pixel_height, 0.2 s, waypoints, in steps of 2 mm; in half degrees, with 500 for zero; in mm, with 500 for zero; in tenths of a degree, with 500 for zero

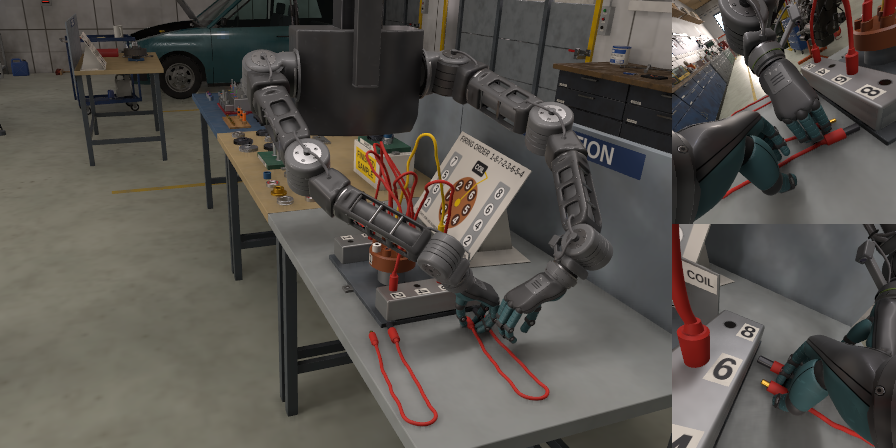R 312 683 1075, -2 99 17, 99 -1 17, 13, tips 15 30 125, 21 59 126, 4 58 125, -12 56 122. L 386 659 1011, -3 99 12, 95 -1 30, 28, tips 15 -25 124, 21 -68 125, 4 -69 125, -12 -68 122. Base. Camera 1500, 1 39 92, 100 -2 0

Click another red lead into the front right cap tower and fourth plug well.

R469320408500500501487t502520494i499487496m500496498r500496500 L514328420t500501500m500499500 B500500500
